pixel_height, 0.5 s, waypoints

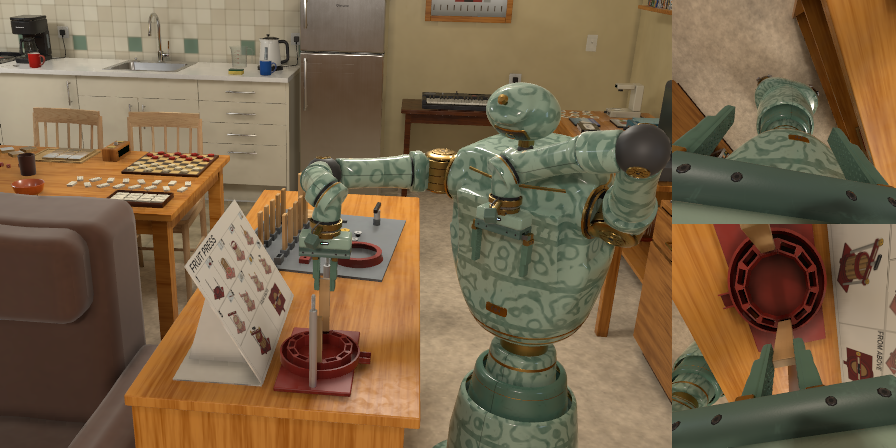R -13 670 1421, -1 100 -1, -99 -1 11, 23. L 365 605 1411, 0 100 0, -70 0 71, 110. Base. Camera 832, 1 35 94, 100 -2 0

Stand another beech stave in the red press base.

R324289148500500500490 L498261226 B500500500
